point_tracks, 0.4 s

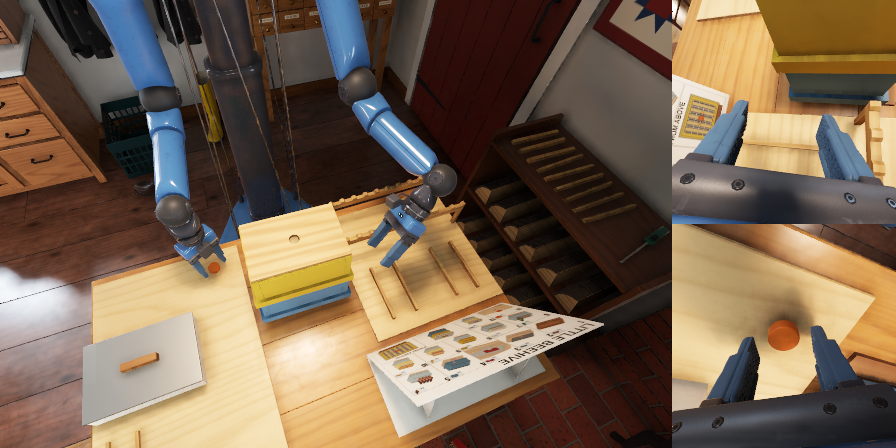R -350 115 963, 13 65 75, 63 -64 45, 54. L 110 69 852, -57 76 31, -31 -56 77, 70. Base. Camera 921, 4 -55 -83
0: (192.5, 237.3, 0.873)
1: (200.7, 272.8, 0.946)
2: (221.3, 254.8, 0.979)
10: (409.9, 213.9, 0.815)
11: (372.1, 240.0, 0.887)
12: (386.9, 262.3, 0.818)
base: (0.000, 0.000, 0.000)

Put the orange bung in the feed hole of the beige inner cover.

0: (193.9, 239.4, 0.882)
1: (201.8, 274.4, 0.955)
2: (222.3, 256.6, 0.988)
10: (410.0, 214.1, 0.815)
11: (372.1, 240.2, 0.887)
12: (387.0, 262.5, 0.818)
